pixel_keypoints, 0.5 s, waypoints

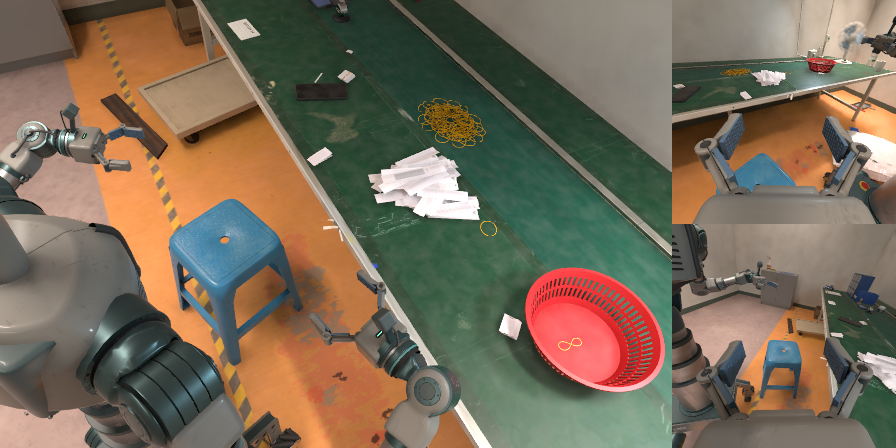R 0 119 799, -66 -57 49, 74 -62 28, 96. L -456 -171 1085, 99 9 7, -2 79 -62, 96. Base. Camera 958, 4 -61 -79

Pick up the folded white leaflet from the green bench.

R548676500472637500522570500 L248380502294414501309362501 B519442536
